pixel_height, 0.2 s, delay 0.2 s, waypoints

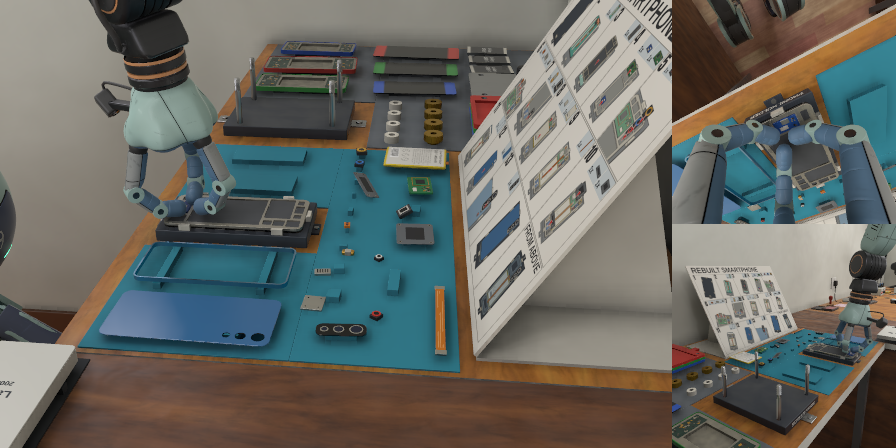R -158 379 738, 11 99 6, 88 -12 47, 12, tips 0 -14 132, 12 7 133, -12 7 133. Base. Camera 399, 0 47 88, 100 0 0

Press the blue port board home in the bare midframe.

R185204022496500509490t500505500i495497500m505497500 B499500500
